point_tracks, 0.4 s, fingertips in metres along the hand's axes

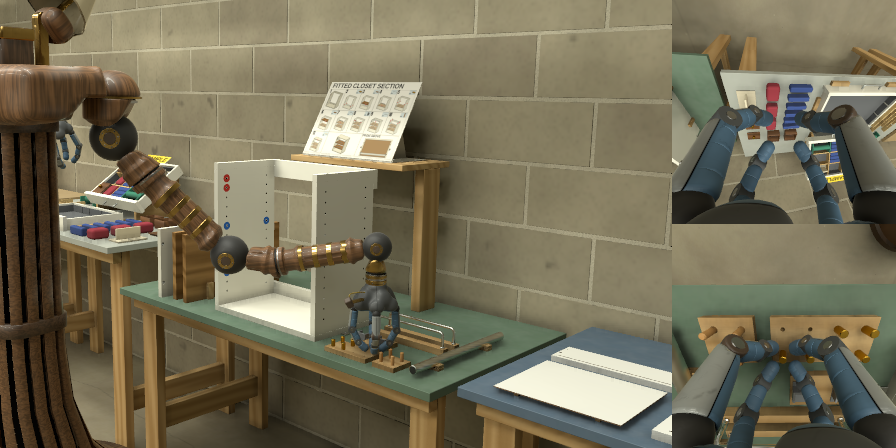R 106 342 2167, -3 99 16, -2 -16 99, 27, tips 0 -24 178, 23 0 178, 1 23 179, -24 0 179. L -1034 -243 2932, 9 84 54, -99 15 -6, 49, tips 0 35 179, 35 0 179, 0 -34 179, -35 0 179. Base. Camera 726, 2 -99 -16
0: (374.2, 303.2, 2.148)
1: (373.2, 347.3, 2.144)
2: (372.0, 341.9, 2.191)
3 thumb: (0.000, -0.024, 0.178)
4 index: (0.023, 0.000, 0.178)
5 middle: (0.001, 0.023, 0.179)
6 ring: (-0.024, 0.000, 0.179)
10: (53.9, 130.8, 2.867)
11: (53.8, 160.5, 2.930)
12: (72.2, 157.9, 2.934)
13 thumb: (0.000, 0.035, 0.179)
14 index: (0.035, 0.000, 0.179)
15 middle: (0.000, -0.034, 0.179)
16 ring: (-0.035, 0.000, 0.179)
base: (0.000, 0.000, 0.000)

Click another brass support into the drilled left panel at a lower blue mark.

0: (374.2, 303.2, 2.148)
1: (373.2, 346.5, 2.150)
2: (372.3, 342.7, 2.184)
3 thumb: (0.000, -0.016, 0.179)
4 index: (0.017, 0.000, 0.179)
5 middle: (0.000, 0.015, 0.179)
6 ring: (-0.016, 0.000, 0.179)
10: (53.9, 130.7, 2.867)
11: (53.8, 160.5, 2.930)
12: (72.2, 157.9, 2.934)
